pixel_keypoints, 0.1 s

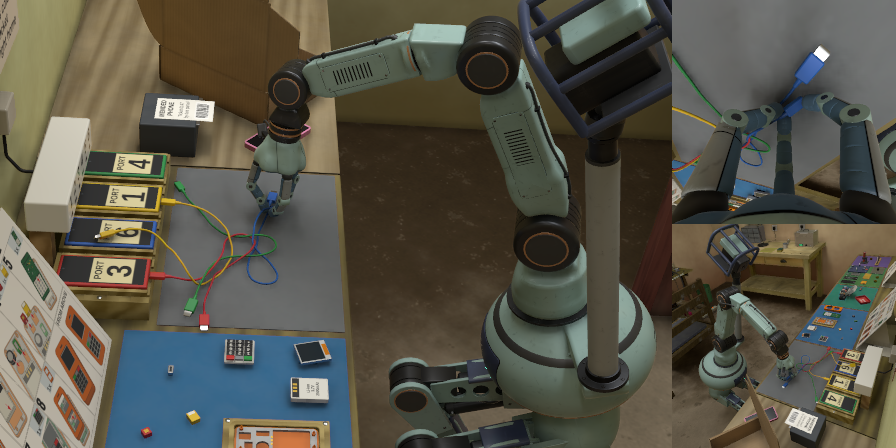R -120 -31 2006, -18 85 50, 98 19 3, 18, tips 0 -10 146, 27 16 146, -7 5 146. Base. Camera 1227, 9 -79 -61

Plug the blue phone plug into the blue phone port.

R445387500430471499441474499t500508496i489493497m510493493 B500500500
